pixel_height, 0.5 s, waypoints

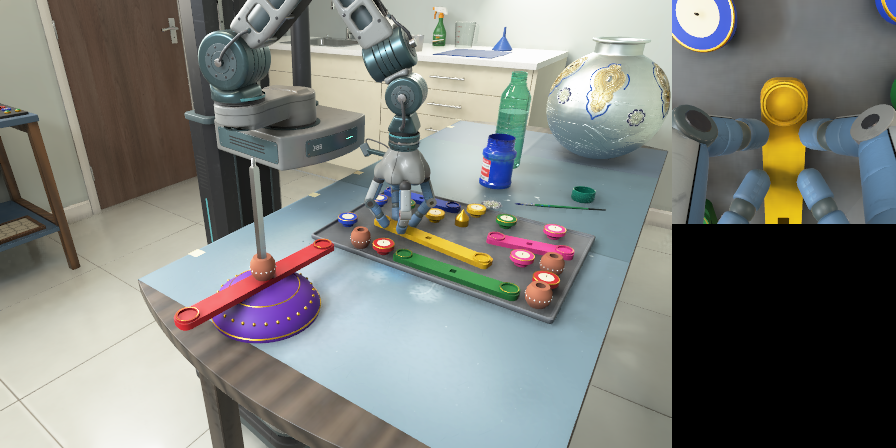R 130 427 870, 0 100 0, 100 0 3, 38, tips 0 -29 156, 29 0 156, 0 28 156, -29 0 156. Base. Camera 458, 0 45 89, 100 1 0

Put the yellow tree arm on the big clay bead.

R371183131500500500485t500509496i485500494m500484493r516500493 B500500500
